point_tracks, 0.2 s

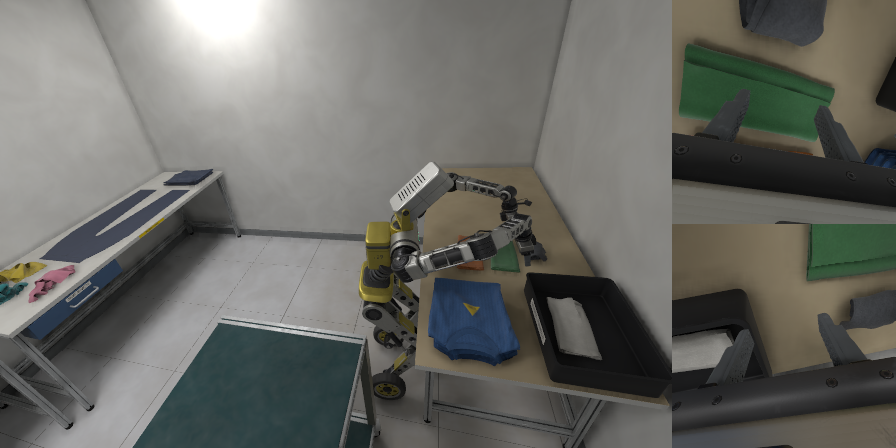R 825 144 1373, 40 73 55, 13 -64 75, 72. L 869 41 1536, 32 88 34, -23 42 -88, 72. Base. Camera 1913, -13 -83 -54
0: (521.8, 236.4, 1.306)
1: (527.0, 263.6, 1.338)
2: (520.3, 248.4, 1.407)
10: (509.3, 209.5, 1.495)
11: (515.1, 235.8, 1.495)
12: (510.0, 227.4, 1.576)
base: (0.000, 0.000, 0.000)

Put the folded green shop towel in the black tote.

0: (518.0, 235.4, 1.330)
1: (521.9, 262.4, 1.363)
2: (516.2, 247.5, 1.432)
10: (507.1, 208.7, 1.519)
11: (511.4, 234.8, 1.522)
12: (507.0, 226.4, 1.602)
